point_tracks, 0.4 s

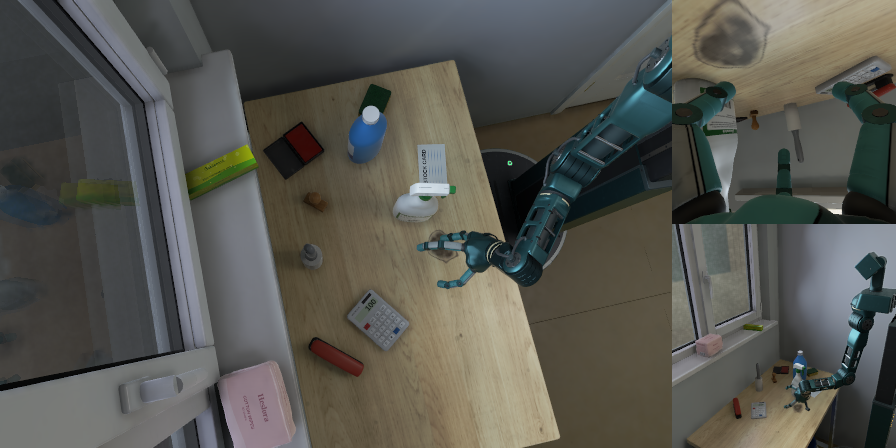R 255 82 1315, -76 14 63, -43 63 -65, 122, tips 0 -70 152, 60 35 153, -60 35 153. Camera 1392, 1 -18 -98
0: (480.9, 250.5, 1.239)
1: (444.3, 237.2, 1.362)
2: (427.3, 275.0, 1.269)
3: (0.000, -0.070, 0.152)
4: (0.060, 0.035, 0.153)
5: (-0.060, 0.035, 0.153)

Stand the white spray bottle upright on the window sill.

0: (504.8, 228.6, 1.260)
1: (458.0, 214.8, 1.361)
2: (455.4, 260.0, 1.277)
4: (0.060, 0.035, 0.152)
5: (-0.060, 0.035, 0.152)
